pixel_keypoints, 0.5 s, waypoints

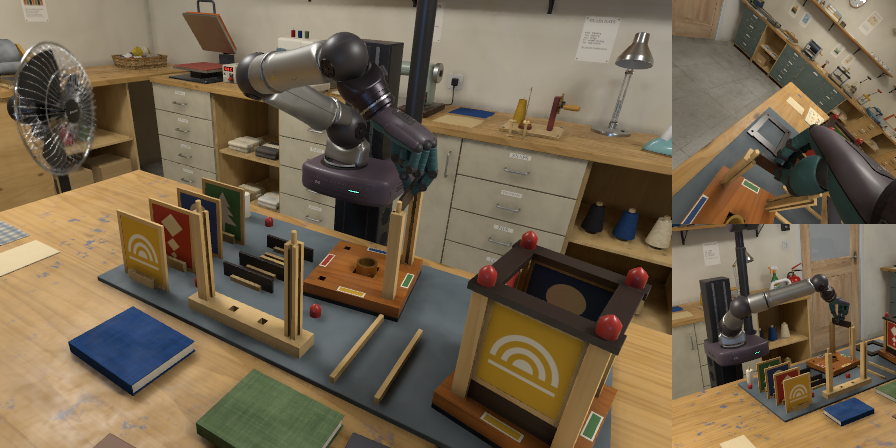R 130 -67 777, 3 91 42, 92 14 -36, 0, tips 15 41 124, 24 54 125, 7 55 125, -10 43 56, -22 41 51. Base. Camera 493, 5 -90 -44

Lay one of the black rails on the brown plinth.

R571416554563509550574511550t508546468i493473485m497475483r500500500l501499501 B500500500
